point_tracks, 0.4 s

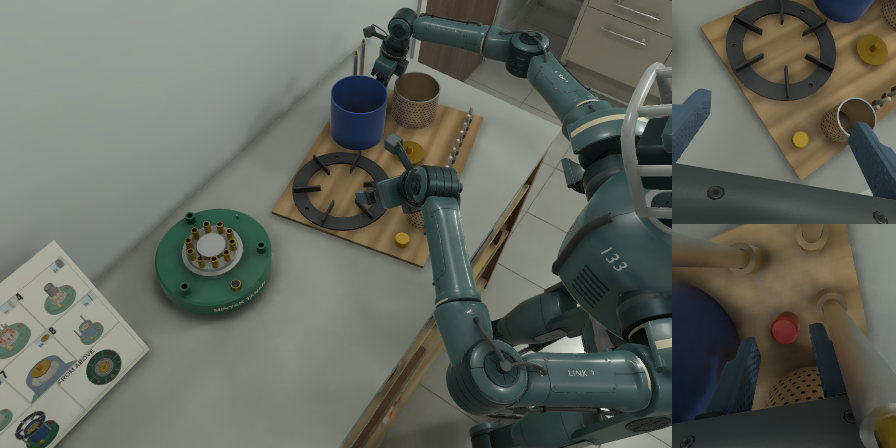R 117 -361 1583, -22 57 79, 47 -65 60, 40. L 101 -69 1122, -26 -5 96, 92 -30 23, 110. Base. Camera 1127, 2 -59 -81
0: (391.7, 52.8, 1.488)
1: (373.7, 94.4, 1.565)
2: (383.4, 82.8, 1.601)
10: (412.8, 185.9, 1.007)
11: (418.8, 176.9, 1.138)
12: (357.1, 196.7, 1.107)
base: (0.000, 0.000, 0.000)

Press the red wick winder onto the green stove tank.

0: (389.7, 62.0, 1.511)
1: (375.3, 98.6, 1.600)
2: (378.5, 94.7, 1.612)
10: (412.8, 186.1, 1.007)
11: (418.9, 177.1, 1.138)
12: (357.1, 196.9, 1.108)
